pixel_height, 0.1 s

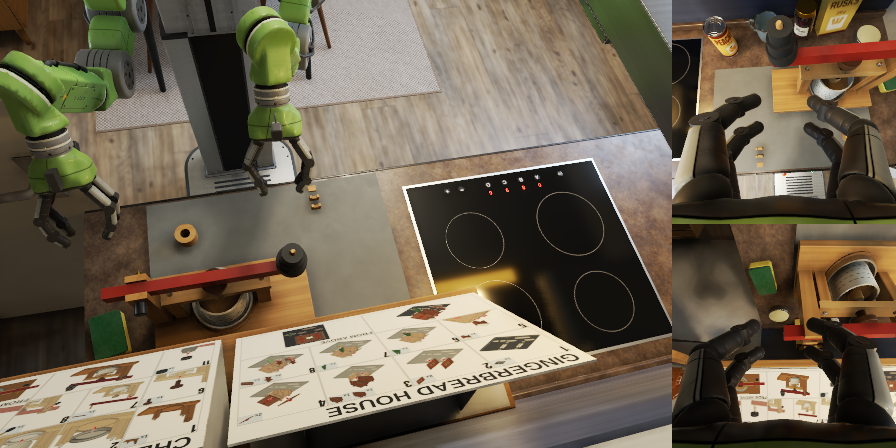R -363 776 306, 14 81 -57, 97 0 24, 50, tips 18 -33 147, 18 33 147, -18 33 147, -18 -33 146. L -34 765 409, 11 78 -62, -99 3 -13, 50, tips 19 33 146, 18 -33 146, -18 -33 146, -18 33 147. Base. Camera 1057, 8 91 40, 100 -9 0

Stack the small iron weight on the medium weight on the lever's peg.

R087230280500500500501t500500500i500500500m500500500r500500500 L280177287498499499501t500500500i500500500m500500500r500500500 B500500500
